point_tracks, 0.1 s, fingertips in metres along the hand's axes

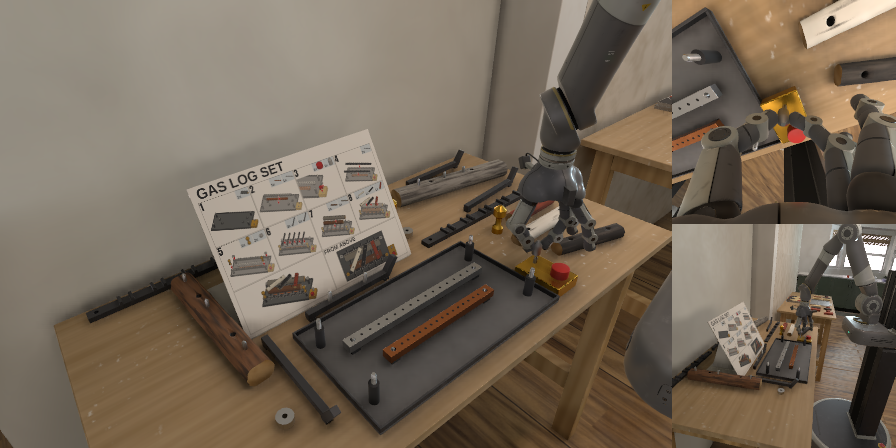R 413 35 944, 6 84 54, 98 -14 11, 13, tips 0 -20 175, 30 95 176, 0 16 177, -30 94 176. Base. Camera 644, -6 -84 -54
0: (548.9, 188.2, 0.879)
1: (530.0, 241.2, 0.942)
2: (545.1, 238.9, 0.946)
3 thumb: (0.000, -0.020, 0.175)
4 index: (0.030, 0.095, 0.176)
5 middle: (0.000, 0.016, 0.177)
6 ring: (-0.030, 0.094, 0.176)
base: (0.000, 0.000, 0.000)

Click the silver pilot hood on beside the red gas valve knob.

0: (548.9, 190.4, 0.883)
1: (533.1, 242.3, 0.947)
2: (542.2, 240.9, 0.949)
3 thumb: (0.000, -0.014, 0.173)
5 middle: (0.000, 0.006, 0.173)
6 ring: (-0.030, 0.095, 0.176)
